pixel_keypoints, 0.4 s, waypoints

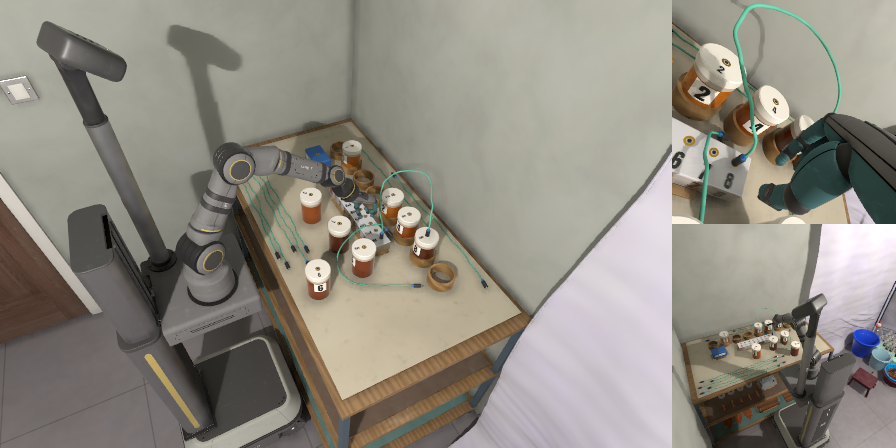R 102 -30 1409, 6 71 70, 99 -11 3, 14, tips 13 21 104, 13 58 106, 5 37 62. Base. Camera 1187, 0 -68 -73

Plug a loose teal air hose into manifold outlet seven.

R529444500523486500535484500t500500500i500500500m500500500 B500382500
